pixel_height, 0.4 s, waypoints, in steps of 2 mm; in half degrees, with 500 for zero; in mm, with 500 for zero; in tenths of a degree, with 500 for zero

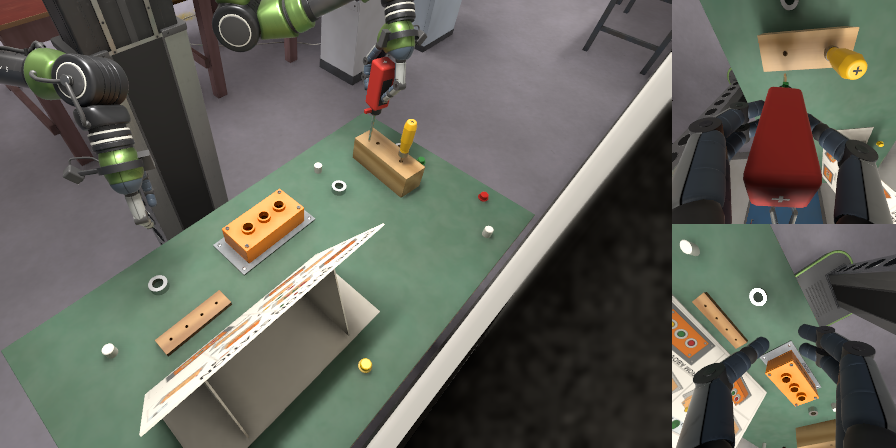R -318 577 456, 0 100 0, -37 0 93, 32, tips 0 -25 146, 12 24 147, -12 24 146. L 126 509 774, -18 98 -8, 51 2 -86, 35, tips 0 26 144, 12 -26 146, -12 -26 146. Base. Camera 1604, 5 79 61, 100 -6 0

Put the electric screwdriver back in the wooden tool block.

R145210513500500500501t500500500i500500500m500500500 L387087544500482498485t500467485i500531487m500529488 B500500500
